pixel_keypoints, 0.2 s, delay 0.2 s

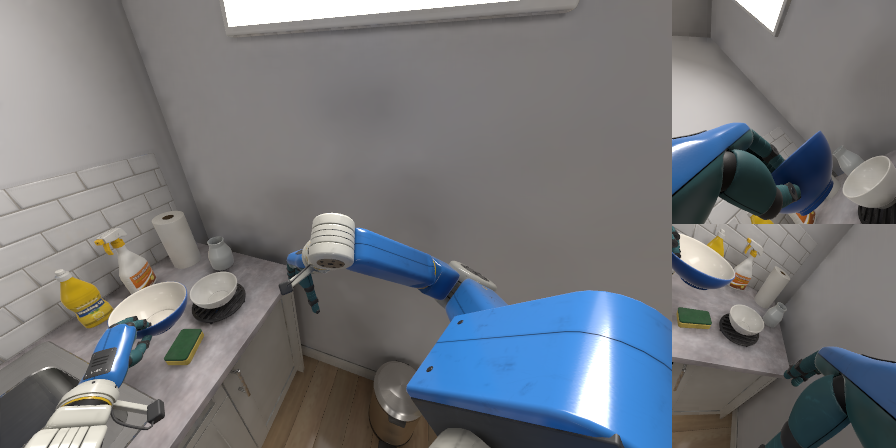R -76 153 519, 0 85 52, -55 -44 71, 96, tips 15 -12 123, 21 106 124, 4 106 125. L -409 238 481, -26 22 94, 25 96 -16, 0, tips 16 -39 123, 20 -54 124, 6 -54 124. Base. Head -33 31. Camera 685, 0 -85 -53

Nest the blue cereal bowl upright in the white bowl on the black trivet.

R461536493479624494456574495 L269693491310672494307657493t506466481i499522489m499512493 B518456472
